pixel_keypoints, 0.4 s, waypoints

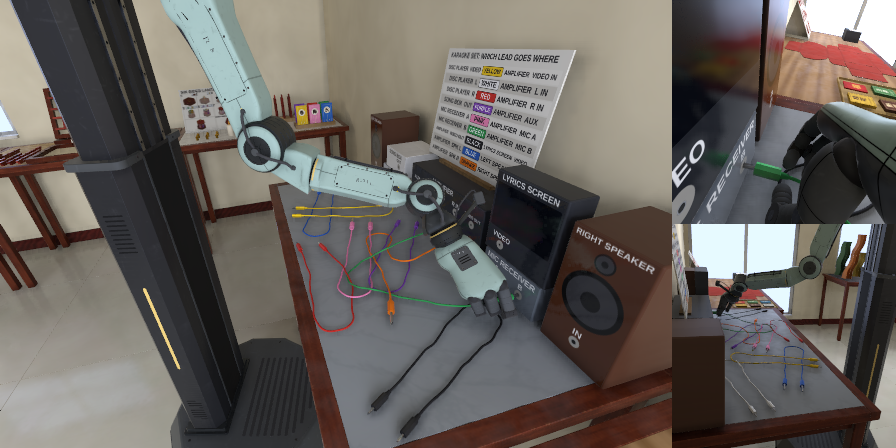R 322 165 670, 49 73 47, 13 47 -87, 11, tips 21 34 129, 24 75 130, 8 53 78, -14 51 70. Base. Camera 1310, -6 -87 -49

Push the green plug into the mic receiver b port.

R640561498654615495660628503t501501499i499502500m500500511r500498508 B500500500
